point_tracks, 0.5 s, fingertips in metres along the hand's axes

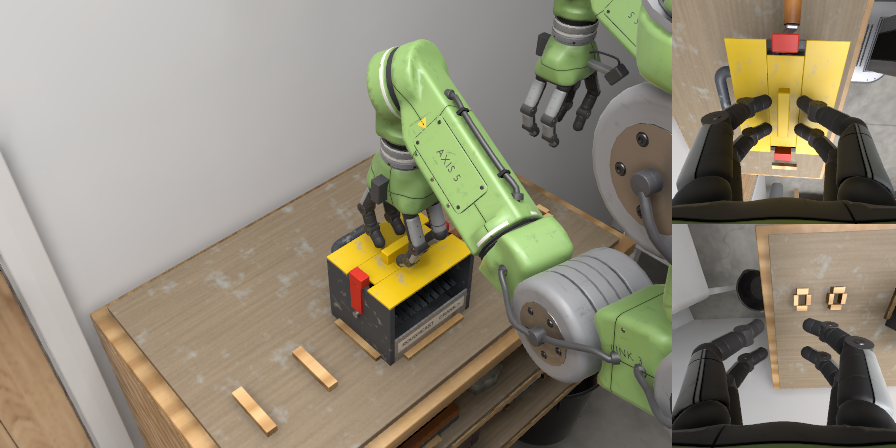R 337 -150 1097, 5 74 67, -77 46 -45, 42, tips 19 -29 146, 18 29 147, -18 28 146, -18 -29 146. L 86 24 954, 3 70 71, 64 53 -56, 27, tips 19 21 146, 18 -22 146, -18 -22 146, -18 21 146. Base. Camera 812, -5 -74 -67
0: (568.7, 54.0, 1.017)
1: (568.2, 116.8, 1.111)
2: (542.7, 132.7, 1.083)
3 thumb: (0.019, -0.029, 0.146)
4 index: (0.018, 0.029, 0.147)
5 middle: (-0.018, 0.028, 0.146)
6 ring: (-0.018, -0.029, 0.146)
10: (403.5, 172.8, 0.869)
11: (412.4, 250.7, 0.941)
12: (388.2, 231.5, 0.967)
13 thumb: (0.019, 0.021, 0.146)
14 index: (0.018, -0.022, 0.146)
15 middle: (-0.018, -0.022, 0.146)
16 ring: (-0.018, 0.021, 0.146)
base: (0.000, 0.000, 0.000)

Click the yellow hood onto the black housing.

0: (568.7, 54.0, 1.016)
1: (568.4, 116.7, 1.111)
2: (542.6, 132.8, 1.083)
5 middle: (-0.018, 0.028, 0.147)
6 ring: (-0.018, -0.028, 0.147)
10: (408.5, 149.2, 0.850)
11: (417.4, 230.6, 0.922)
12: (392.3, 211.4, 0.949)
14 index: (0.018, -0.022, 0.147)
15 middle: (-0.018, -0.022, 0.147)
